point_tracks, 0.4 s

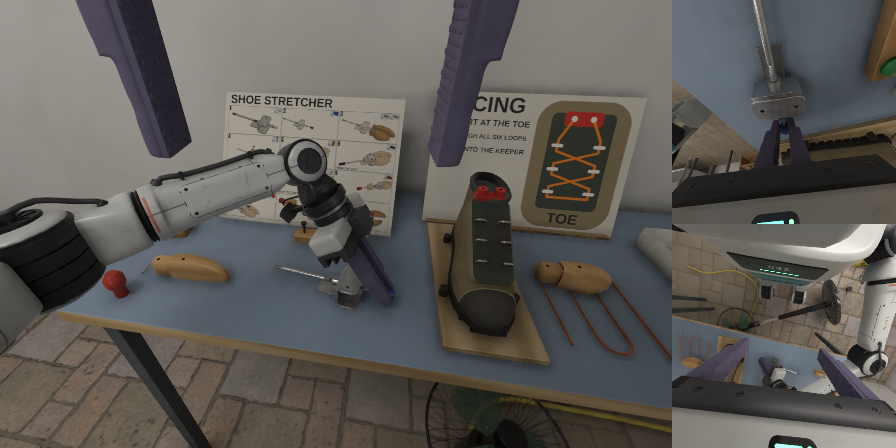R -17 -46 148, 0 81 58, -100 -4 6, 128. L 83 116 520, 52 78 35, 32 -55 77, 15. Base. Head 4 36. Camera 426, 0 -81 -58
0: (271.6, -331.2, 0.078)
1: (455.3, 133.5, 0.143)
2: (156.4, 125.7, 0.152)
10: (348.1, 236.7, 0.478)
11: (384.9, 282.9, 0.533)
12: (380.9, 297.6, 0.506)
base: (0.000, 0.000, 0.000)
head: (0.076, 0.620)

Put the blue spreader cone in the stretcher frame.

0: (271.5, -331.3, 0.078)
1: (455.1, 133.5, 0.143)
2: (156.2, 125.5, 0.152)
10: (347.9, 235.0, 0.477)
11: (381.2, 285.2, 0.529)
12: (378.9, 293.5, 0.513)
